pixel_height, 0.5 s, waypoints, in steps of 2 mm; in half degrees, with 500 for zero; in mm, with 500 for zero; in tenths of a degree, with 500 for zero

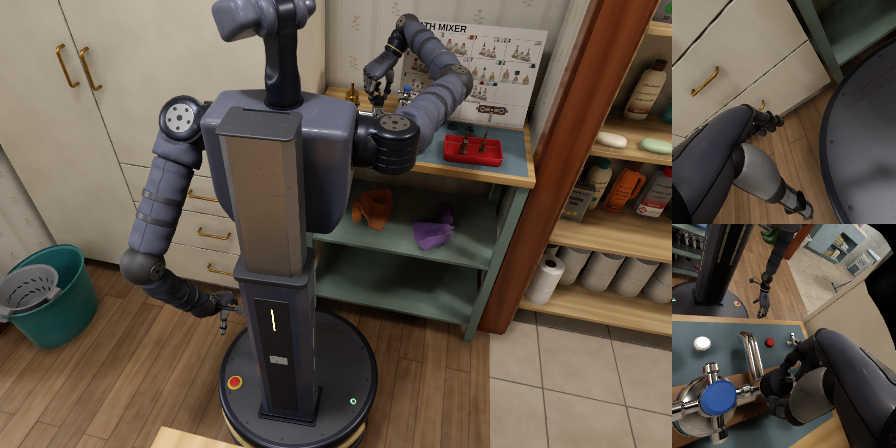R 142 702 1328, -1 100 0, -81 -1 -58, 21, tips 15 21 124, 15 70 125, 6 43 74, -10 41 66, -21 39 59. L -334 1264 902, 0 100 0, -16 0 -99, 96, tips 15 12 123, 21 -106 124, 4 -106 125, -13 -107 122, -28 -104 102. Base. Camera 1673, 1 68 73, 100 -1 0

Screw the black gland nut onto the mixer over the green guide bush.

R378097485500554499482t501520495i502482495m500500496r500500497l500500497 L228315204 B500500500
